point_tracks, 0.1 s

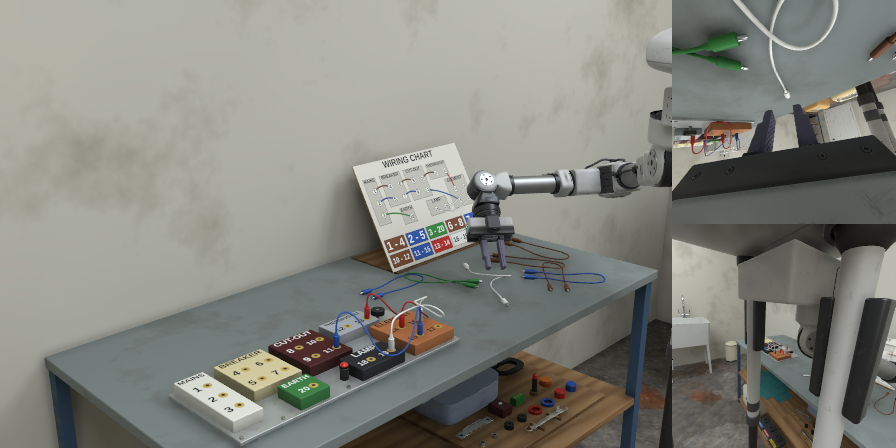R 390 98 2004, 6 87 -49, 100 -2 8, 26. Base. Camera 772, -2 -95 -30
0: (487.1, 220.4, 2.062)
1: (485.3, 263.4, 2.002)
2: (503.9, 262.8, 2.006)
base: (0.000, 0.000, 0.000)

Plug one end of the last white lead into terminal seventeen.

0: (490.1, 227.9, 2.052)
1: (488.5, 269.9, 1.985)
2: (507.3, 269.5, 1.989)
